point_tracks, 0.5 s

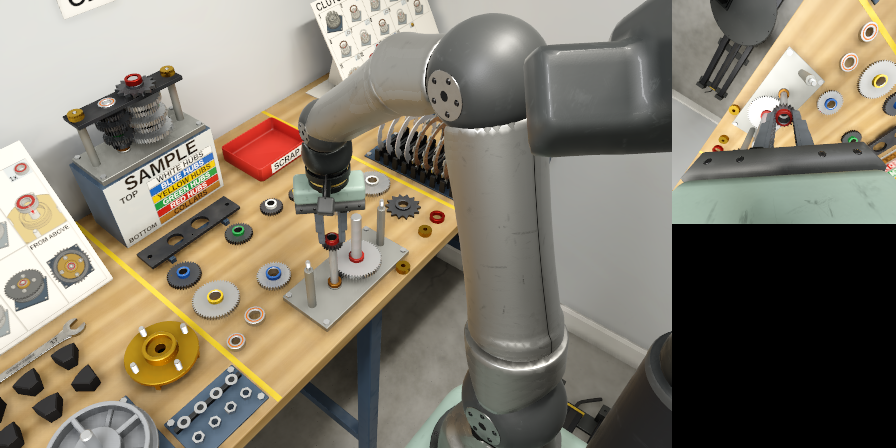R -7 18 944, 4 72 70, -100 7 -2, 23. Base. Camera 816, -3 -72 -70
0: (327.6, 179.6, 0.860)
1: (343.4, 232.7, 0.944)
2: (318.1, 234.5, 0.944)
base: (0.000, 0.000, 0.000)

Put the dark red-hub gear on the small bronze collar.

0: (329.4, 205.9, 0.900)
1: (341.5, 254.8, 0.984)
2: (323.0, 256.1, 0.983)
